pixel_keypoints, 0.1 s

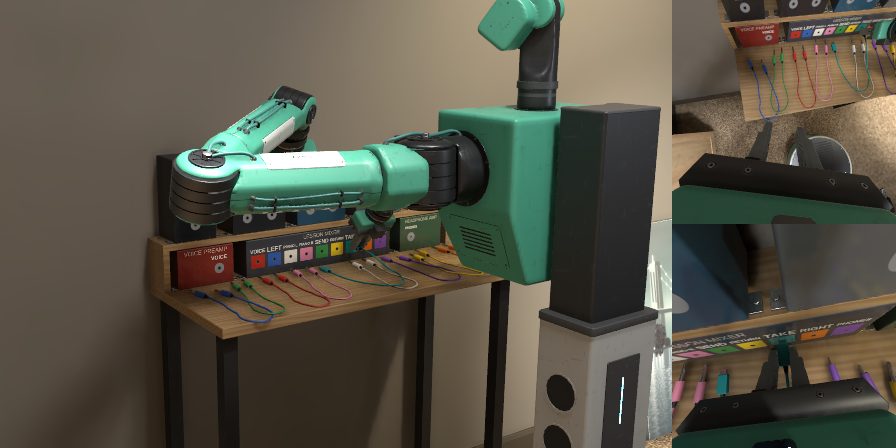R 59 53 2370, -37 63 68, 83 -12 55, 17. L -108 -62 1828, -12 76 63, 97 -4 24, 34. Base. Camera 632, 1 -97 -22

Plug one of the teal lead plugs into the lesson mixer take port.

R538486501517530503524528499 L452382500459453500434454500 B500500500
